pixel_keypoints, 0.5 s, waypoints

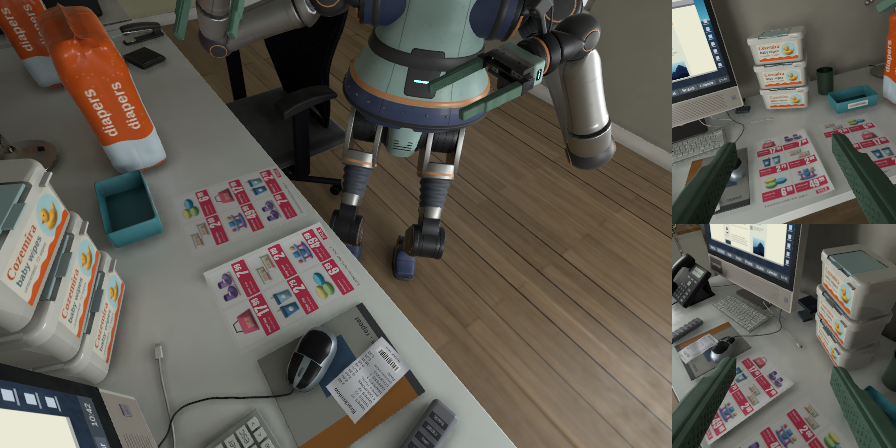R -210 -312 586, -10 98 -18, -99 -7 16, 80. L 182 -200 580, -89 45 -4, -37 -68 63, 80. Camera 645, 4 -63 -77

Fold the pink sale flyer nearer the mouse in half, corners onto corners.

R399271494434379604375382547 L678263500
